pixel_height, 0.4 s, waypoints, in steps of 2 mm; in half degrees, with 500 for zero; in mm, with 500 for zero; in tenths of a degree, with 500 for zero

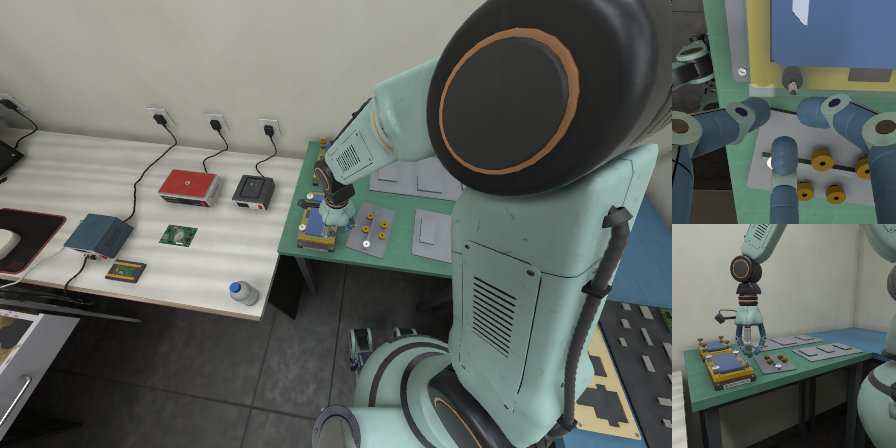R 2 598 319, 0 100 0, 60 0 80, 21, tips 0 -19 147, 16 9 146, -16 10 146. Base. Camera 1503, 0 87 49, 100 0 0

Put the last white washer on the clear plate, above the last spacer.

R366236440500524500501t500500500i500500500m500500500
